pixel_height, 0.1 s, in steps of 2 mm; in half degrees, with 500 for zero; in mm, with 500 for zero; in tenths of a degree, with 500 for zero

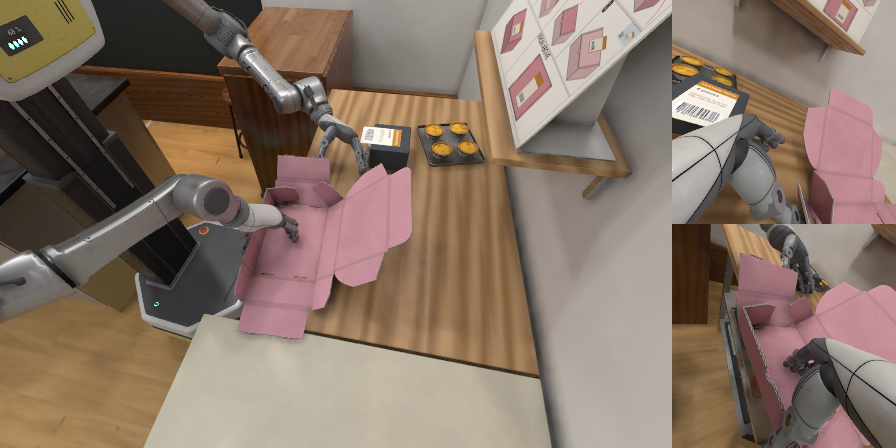R -189 630 408, -13 99 -9, 86 16 48, 103, tips 9 -7 133, 25 112 135, 6 113 135, -11 113 131. L -6 583 615, -11 47 -87, -99 -14 5, 102, tips 9 6 133, 25 -111 135, 6 -113 135, -12 -114 131. Base. Camera 1478, -2 81 58, 100 3 0

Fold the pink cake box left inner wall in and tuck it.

R266242419498500505501t500501501i500500500m499509500r500500500 L339165447500500500499t500499500i500498499m500500500r500500500
